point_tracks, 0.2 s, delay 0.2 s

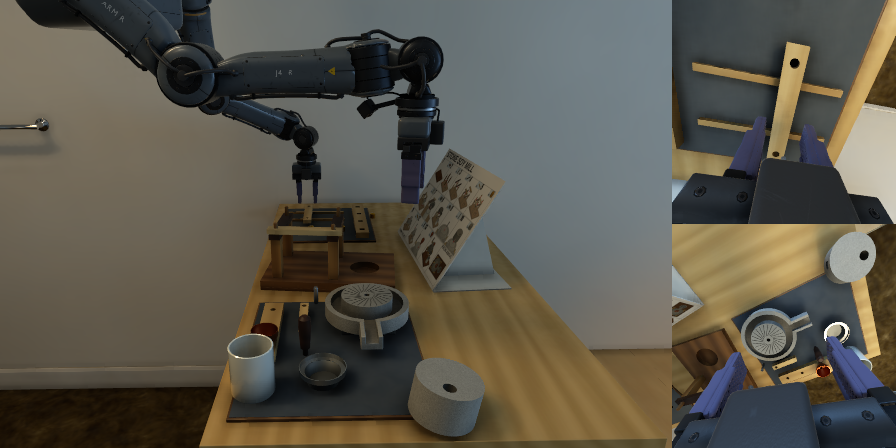R 133 -62 849, 1 95 32, -24 31 -92, 94. L -96 -84 1676, 1 95 32, -100 1 -1, 41. Base. Camera 528, -1 -95 -32
0: (415.4, 116.2, 0.811)
1: (415.2, 179.5, 0.901)
2: (408.9, 195.9, 0.797)
10: (305.7, 163.3, 1.637)
11: (297.6, 198.2, 1.676)
12: (315.6, 198.0, 1.676)
base: (0.000, 0.000, 0.000)

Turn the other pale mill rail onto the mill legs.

0: (415.4, 116.1, 0.811)
1: (415.2, 179.5, 0.901)
2: (408.9, 195.8, 0.797)
10: (306.0, 166.8, 1.640)
11: (297.9, 201.6, 1.679)
12: (315.8, 201.4, 1.679)
